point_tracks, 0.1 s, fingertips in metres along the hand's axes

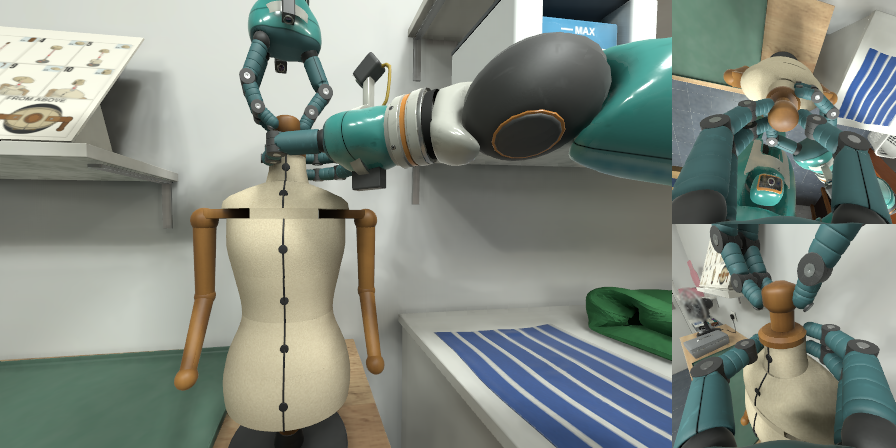R -60 -81 293, -79 0 61, 61 -2 79, 40, tips 0 -28 145, 12 28 146, -12 30 146. L -63 -133 294, 0 100 6, 96 -2 28, 23, tips 0 21 145, 12 -18 146, -12 -19 146. Base. Head 10 2. Camera 1117, 0 -100 -3
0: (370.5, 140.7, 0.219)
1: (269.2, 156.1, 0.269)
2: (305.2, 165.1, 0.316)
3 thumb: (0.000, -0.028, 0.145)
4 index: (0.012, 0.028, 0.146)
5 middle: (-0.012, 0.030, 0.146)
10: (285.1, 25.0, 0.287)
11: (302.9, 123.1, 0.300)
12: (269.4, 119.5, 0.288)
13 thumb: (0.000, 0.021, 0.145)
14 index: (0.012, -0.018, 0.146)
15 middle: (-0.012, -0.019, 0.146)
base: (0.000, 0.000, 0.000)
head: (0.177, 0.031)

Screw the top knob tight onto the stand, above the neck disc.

0: (370.8, 140.6, 0.218)
1: (274.5, 157.2, 0.274)
2: (301.5, 164.0, 0.310)
3 thumb: (0.000, 0.004, 0.131)
4 index: (0.012, 0.003, 0.137)
5 middle: (-0.012, 0.001, 0.137)
10: (283.6, 23.9, 0.285)
11: (295.7, 120.1, 0.290)
12: (275.8, 122.0, 0.296)
13 thumb: (0.000, -0.011, 0.129)
14 index: (0.012, 0.005, 0.135)
15 middle: (-0.012, 0.006, 0.135)
head: (0.175, 0.031)
